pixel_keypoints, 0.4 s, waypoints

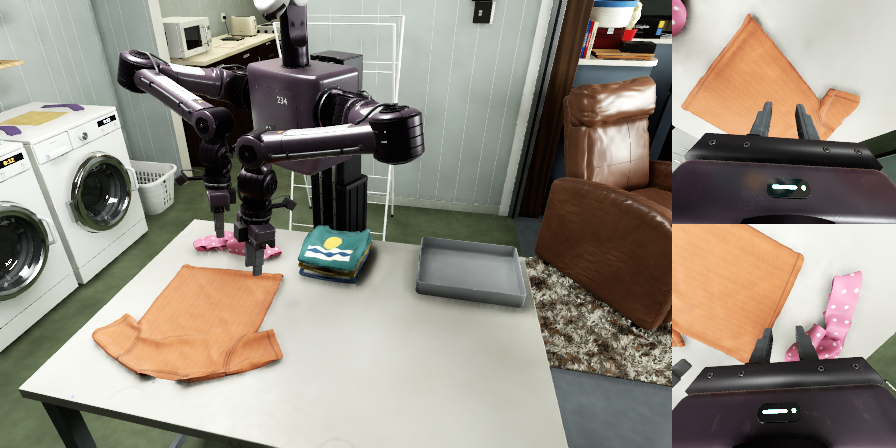R -312 16 1159, -6 92 38, -34 -38 86, 33. L -192 97 1007, -12 89 43, 55 43 -72, 33. Base. Camera 1513, -1 -86 -51

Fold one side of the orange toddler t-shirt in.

R402463474407533474398523469 L423522453432600457414588443 B500500500
